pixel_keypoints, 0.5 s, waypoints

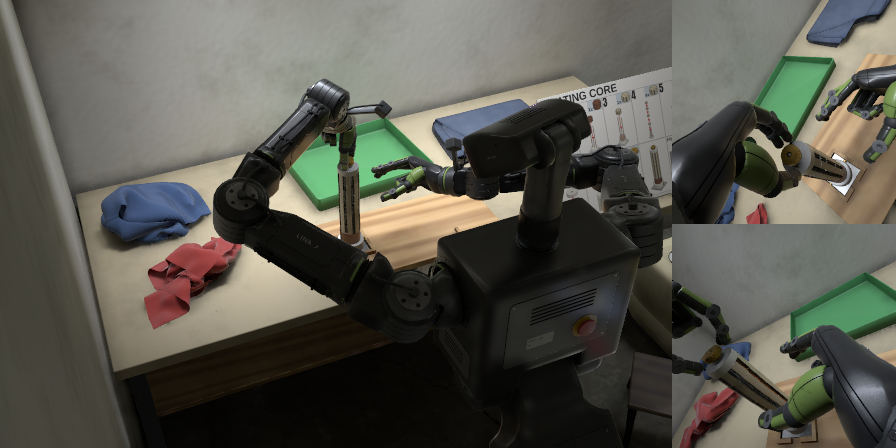R 102 -87 1722, -92 37 14, -12 -60 79, 81, tips 15 -1 125, 23 95 127, 6 95 125, -10 40 66, -21 39 59. L 21 -139 1672, 4 79 61, -12 61 -78, 34, tips 15 -23 125, 23 -71 125, 6 -71 125, -10 -42 64, -22 -39 58. Base. Camera 1180, -4 -79 -62

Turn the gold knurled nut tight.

R585417502536466504530431500t500514501i500502500m500494500r501500497l500501498 L507326500519405506500396495t500500500i500501500m500500500r500501502l501500501 B500500500
